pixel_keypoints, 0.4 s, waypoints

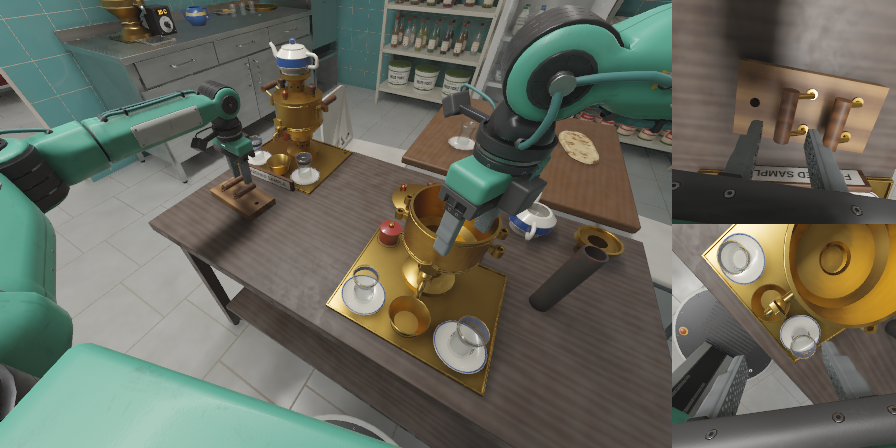R 177 13 371, 0 69 72, 86 -37 36, 70. L -266 -135 758, -1 69 72, -79 -45 42, 40. Base. Head 15 46. Camera 1277, 0 -69 -72

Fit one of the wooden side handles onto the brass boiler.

R665401501 L399394552403441546416454548 B500500500
